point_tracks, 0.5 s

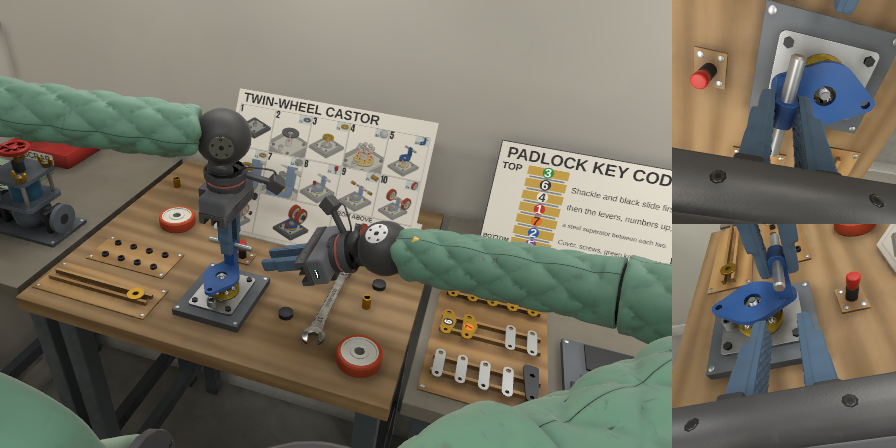R -110 62 935, -90 11 41, 30 -52 80, 22. L -188 36 950, -6 83 56, -30 52 -80, 16. Base. Camera 665, 6 -83 -56
0: (334.3, 252.3, 0.885)
1: (267.6, 265.4, 0.918)
2: (277.1, 251.6, 0.952)
10: (225.4, 184.5, 0.883)
11: (224.5, 248.7, 0.936)
12: (233.8, 237.7, 0.964)
base: (0.000, 0.000, 0.000)

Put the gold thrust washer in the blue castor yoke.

0: (319.9, 249.2, 0.893)
1: (254.2, 262.3, 0.926)
2: (264.2, 248.8, 0.959)
10: (226.1, 189.0, 0.890)
11: (226.2, 251.7, 0.944)
12: (233.4, 242.9, 0.967)
